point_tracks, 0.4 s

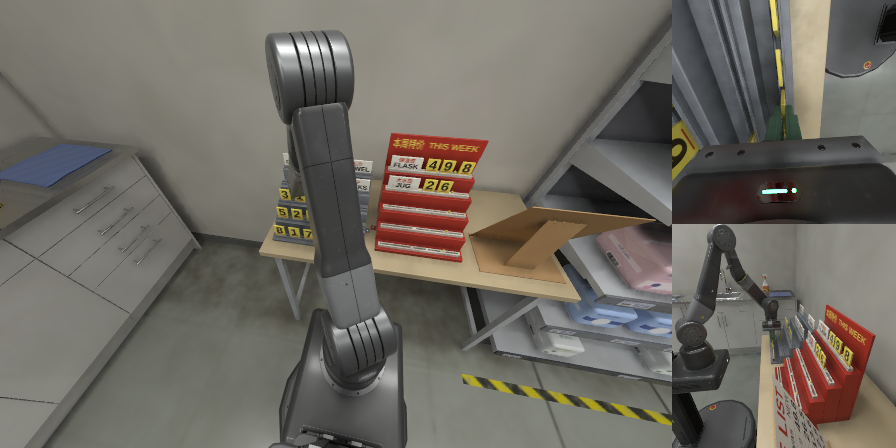R -44 24 828, 0 69 73, -17 72 -68, 4. Base. Camera 702, 0 -68 -73
0: (321.7, 205.3, 0.741)
1: (323.8, 227.1, 0.836)
2: (322.4, 231.8, 0.820)
base: (0.000, 0.000, 0.000)

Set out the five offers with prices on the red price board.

0: (330.0, 183.8, 0.683)
1: (331.0, 210.2, 0.777)
2: (330.0, 214.2, 0.764)
base: (0.000, 0.000, 0.001)
